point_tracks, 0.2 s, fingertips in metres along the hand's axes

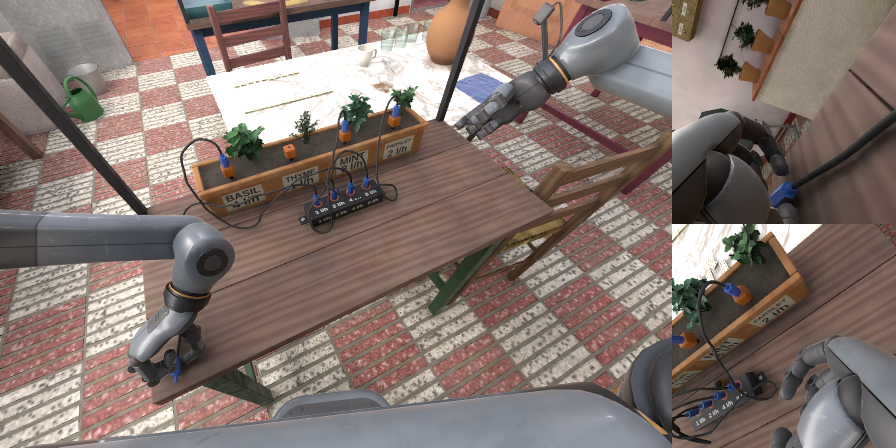R 255 -191 549, -81 59 4, 4 -1 100, 13, tips 17 26 107, 26 67 109, 6 44 75, -13 40 66. L -271 245 472, 12 89 43, 84 -33 43, 13, tips 17 -26 108, 26 -67 108, 6 -44 75, -13 -40 66. Base. Camera 1331, 0 -60 -80
0: (514.1, 89.5, 0.544)
1: (467.5, 123.5, 0.532)
2: (460.2, 129.1, 0.565)
3 thumb: (0.017, 0.026, 0.107)
4 index: (0.026, 0.067, 0.109)
5 middle: (0.006, 0.044, 0.075)
6 ring: (-0.013, 0.040, 0.066)
10: (146.0, 314.0, 0.420)
11: (186.1, 361.6, 0.479)
12: (164.7, 372.5, 0.464)
13 thumb: (0.017, -0.026, 0.108)
14 index: (0.026, -0.067, 0.108)
15 middle: (0.006, -0.044, 0.075)
16 ring: (-0.013, -0.040, 0.066)
base: (0.000, 0.000, 0.000)

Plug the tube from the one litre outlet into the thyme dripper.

0: (514.1, 89.5, 0.545)
1: (467.4, 123.5, 0.532)
2: (460.2, 129.1, 0.566)
4 index: (0.026, 0.068, 0.109)
5 middle: (0.006, 0.044, 0.074)
10: (146.7, 314.3, 0.421)
11: (186.6, 361.7, 0.480)
12: (165.3, 372.5, 0.466)
14 index: (0.026, -0.068, 0.109)
